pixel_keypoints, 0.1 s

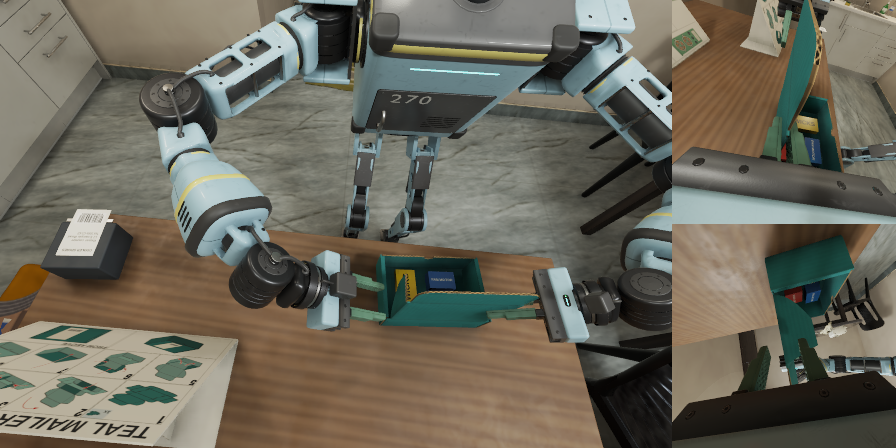R 68 132 521, 82 30 50, 3 -88 48, 40. L 279 151 543, -89 19 42, 4 -88 48, 8. Base. Camera 1497, 4 -48 -87

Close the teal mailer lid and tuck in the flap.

R482604391539658428538600432 L736617500653615498656634503 B500500500
